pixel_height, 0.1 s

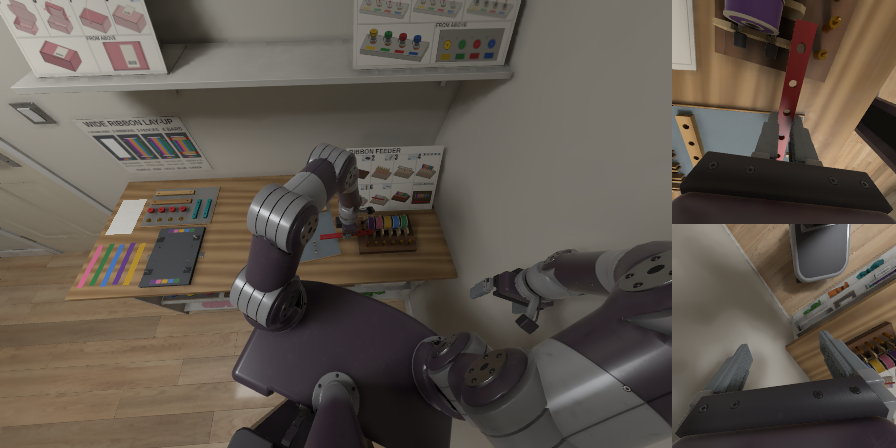R 417 607 130, 0 100 0, -93 0 36, 94. L 43 815 441, -1 100 0, 13 0 -99, 19. Base. Head 21 59. Camera 914, 0 86 51, 100 0 0

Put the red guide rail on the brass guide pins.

R494299307500500500500 L358233107500502499482 B500500500
